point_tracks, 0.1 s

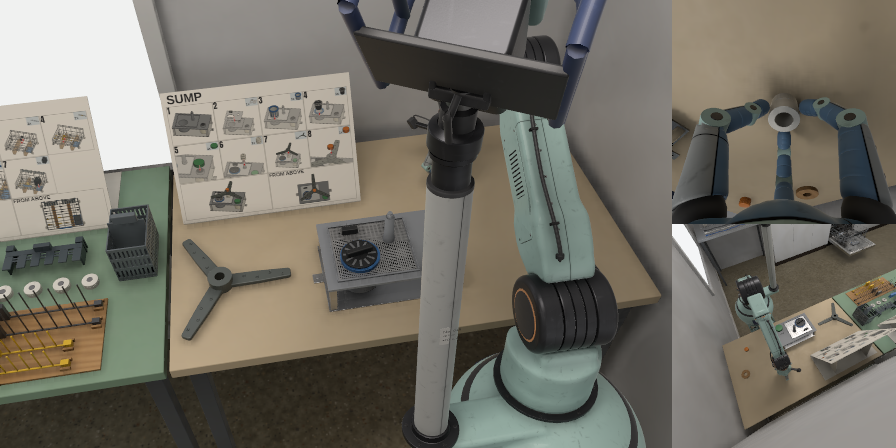R 260 -128 1506, 2 68 73, 85 -40 35, 40, tips 0 -27 147, 24 15 146, -24 14 147. Base. Camera 1066, -2 -68 -74
0: (448.1, 130.8, 1.419)
1: (432.7, 174.6, 1.496)
2: (452.3, 165.5, 1.517)
3: (0.000, -0.027, 0.147)
4: (0.024, 0.015, 0.146)
5: (-0.024, 0.014, 0.147)
base: (0.000, 0.000, 0.000)

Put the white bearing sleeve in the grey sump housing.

0: (448.1, 131.4, 1.420)
1: (434.0, 174.5, 1.498)
2: (451.0, 166.6, 1.516)
3: (0.000, -0.023, 0.147)
4: (0.021, 0.012, 0.146)
5: (-0.021, 0.011, 0.147)
